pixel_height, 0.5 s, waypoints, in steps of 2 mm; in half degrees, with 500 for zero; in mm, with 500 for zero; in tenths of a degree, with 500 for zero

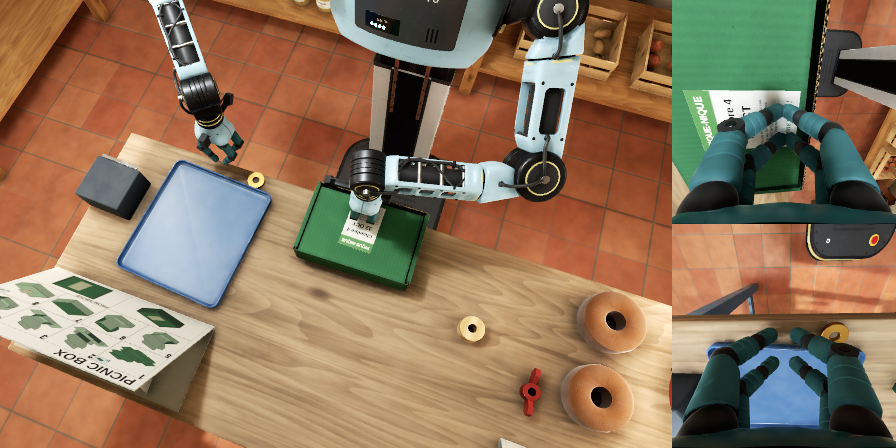R -310 1030 567, -3 100 -8, 94 0 -35, 12, tips 18 -14 131, 19 14 131, -19 13 131, -19 -13 131. L 37 1009 409, 3 100 8, 32 -9 94, 0, tips 18 4 131, 19 -7 131, -19 -4 131, -19 7 131. Base. Camera 1960, -3 94 35, 100 3 0

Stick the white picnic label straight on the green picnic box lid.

R223152465500500500501t500500500i500500500m500501500 L367205473500500500500t500489495i500516492m500515492r500485493 B500500500
